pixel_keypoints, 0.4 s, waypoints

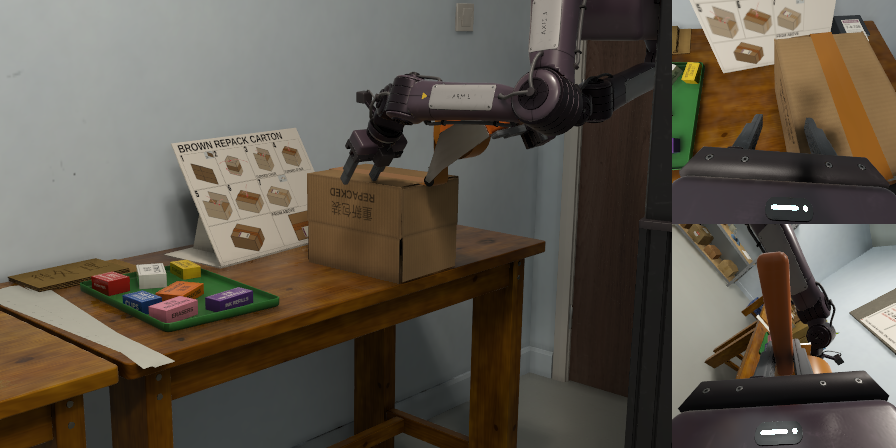R 309 -189 1778, -82 23 -52, -35 -92 15, 22. L 50 -100 1903, -32 62 72, 86 -13 50, 60. Base. Camera 520, 0 -98 -21

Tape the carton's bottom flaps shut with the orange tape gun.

R706355497663377499660362496 L545372502540430501508436501 B500500500
